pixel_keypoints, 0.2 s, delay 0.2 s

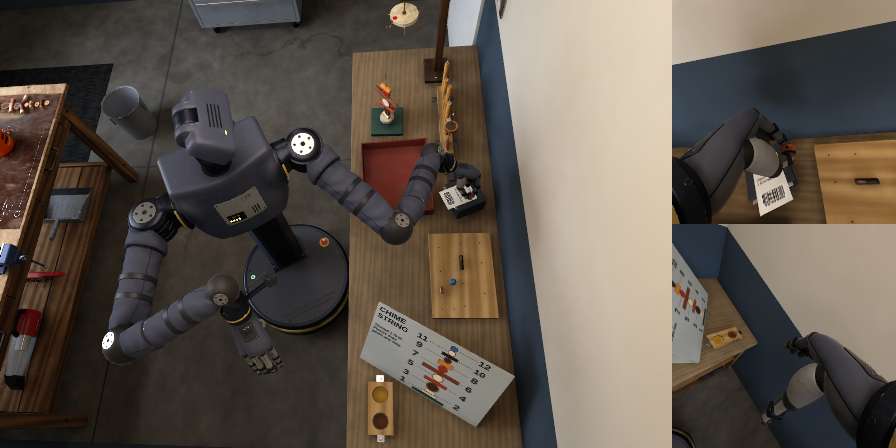R -167 296 1163, 11 38 92, 43 81 -39, 96, tips 15 -12 123, 21 106 124, 4 106 125, -13 107 122, -28 104 102. L 443 -98 1552, 23 71 66, -95 31 0, 0, tips 16 -37 124, 17 -56 125, 6 -45 63, -10 -43 56, -22 -42 51. Camera 2424, -12 -38 -92

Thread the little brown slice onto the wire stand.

R419664500 L614370500614416500622411501t502485495i502515494m500500500r500501500l501500500
